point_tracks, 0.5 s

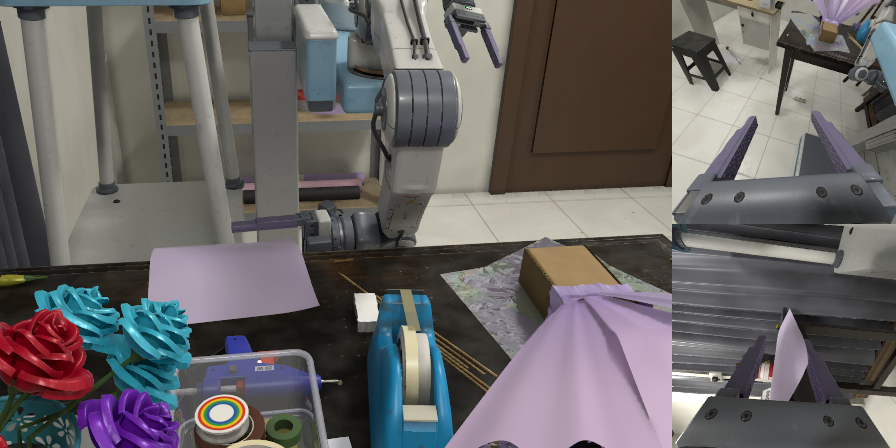R -146 32 999, -98 8 -20, -2 88 47, 52. L 310 -352 1396, 22 88 -42, -88 -1 -47, 80. Camera 486, 1 -88 -47
0: (316.6, 237.3, 1.023)
1: (238.3, 223.4, 0.982)
2: (240.6, 264.3, 1.016)
10: (463.3, 16.2, 1.447)
11: (461.6, 55.1, 1.373)
12: (497.9, 61.2, 1.420)

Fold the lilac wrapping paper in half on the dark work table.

0: (315.2, 237.3, 1.022)
1: (237.6, 235.1, 0.991)
2: (238.6, 253.3, 1.006)
